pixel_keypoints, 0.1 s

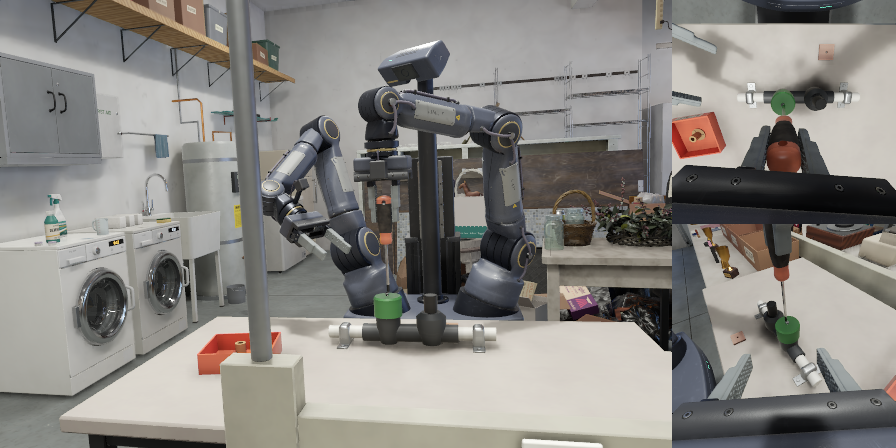R -6 59 1213, 69 55 -48, -63 12 -77, 77. L 100 -16 1111, 6 99 11, 95 -2 -32, 32. Base. Camera 373, -5 -99 -10

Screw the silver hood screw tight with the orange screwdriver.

R461494500 L544399500556485512536488489 B500500500
